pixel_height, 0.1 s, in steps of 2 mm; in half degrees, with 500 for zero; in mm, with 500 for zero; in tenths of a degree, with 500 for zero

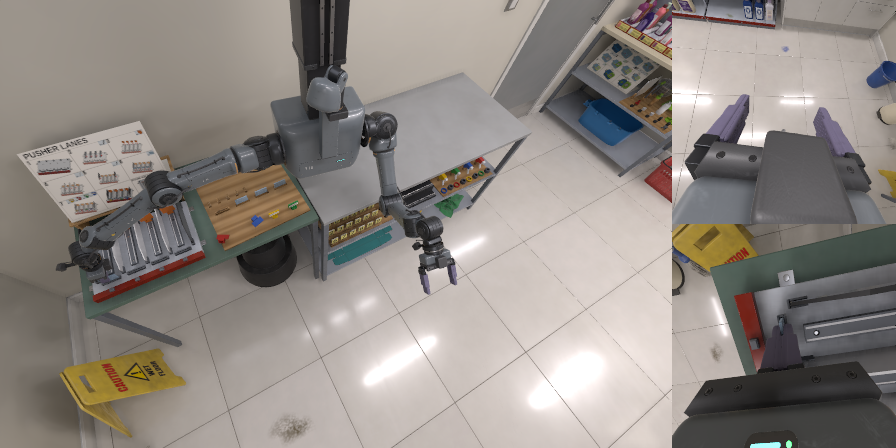R -867 1170 401, -21 97 -11, -47 -1 88, 3. L 402 988 331, 26 62 -74, -94 0 -33, 94. Base. Camera 2075, 4 87 50, 100 -4 0

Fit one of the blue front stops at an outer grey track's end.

R104278452500500500519 B500500500
